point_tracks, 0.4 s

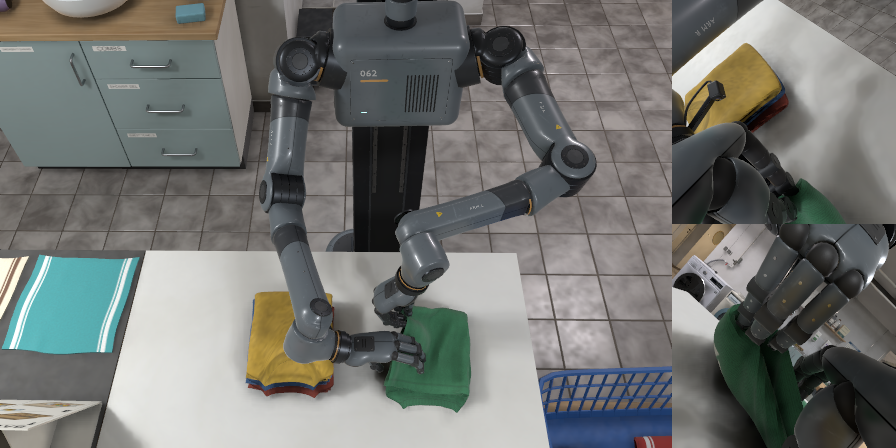R 132 285 1340, 54 56 63, 84 -35 -41, 77, tips 17 -2 123, 28 91 125, 6 91 125, -17 91 121. L 141 182 1349, 39 56 73, 92 -22 -32, 0, tips 14 -38 123, 24 -51 125, 6 -53 125, -13 -48 121. Base. Camera 1284, -3 -60 -80
0: (369.1, 333.8, 1.264)
1: (378.0, 365.8, 1.360)
2: (419.1, 353.6, 1.320)
3: (0.017, -0.002, 0.123)
4: (0.028, 0.091, 0.125)
5: (0.006, 0.091, 0.125)
6: (-0.017, 0.091, 0.121)
10: (383.1, 281.4, 1.261)
11: (406.8, 308.9, 1.345)
12: (397.7, 310.6, 1.352)
13: (0.014, -0.038, 0.123)
14: (0.024, -0.051, 0.125)
15: (0.006, -0.053, 0.125)
16: (-0.013, -0.048, 0.121)
base: (0.000, 0.000, 0.000)

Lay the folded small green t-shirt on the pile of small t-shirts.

0: (373.4, 334.5, 1.266)
1: (382.8, 366.1, 1.361)
2: (423.1, 354.1, 1.321)
3: (0.017, 0.001, 0.123)
6: (-0.017, 0.092, 0.121)
10: (384.3, 279.1, 1.253)
11: (408.1, 306.8, 1.338)
12: (398.9, 308.5, 1.344)
13: (0.022, -0.076, 0.103)
14: (0.022, -0.028, 0.113)
15: (0.006, -0.040, 0.118)
